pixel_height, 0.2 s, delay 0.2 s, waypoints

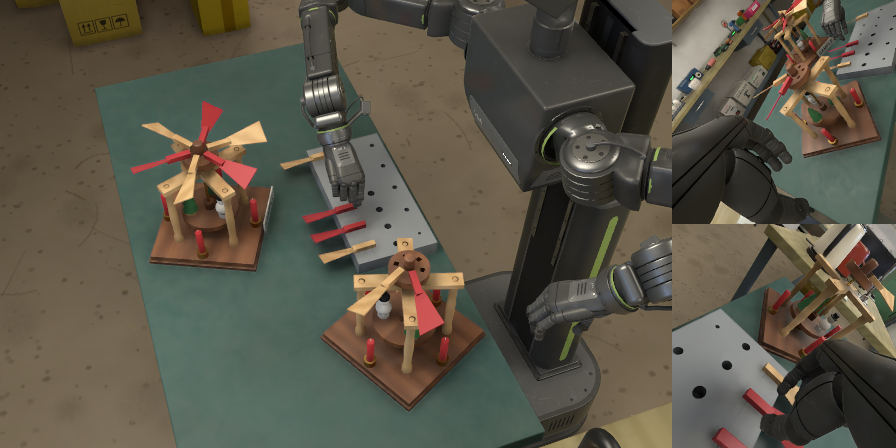R 15 1134 1053, 1 100 -1, 37 -1 -93, 13, tips 13 22 105, 13 57 105, 5 37 62, -8 34 55, -18 33 50. L 307 970 650, 0 100 0, 96 0 -28, 36, tips 12 -15 104, 18 -63 105, 3 -64 105, -10 -64 102, -23 -66 92. Base. Camera 1233, -1 75 66, 100 1 0

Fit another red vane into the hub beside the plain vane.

R351192075501505500499t500500500i500500500m500500499r500500500l501501499 L559323262500500500501t500500500i500500500m500499500r500499500l500499500 B500500500
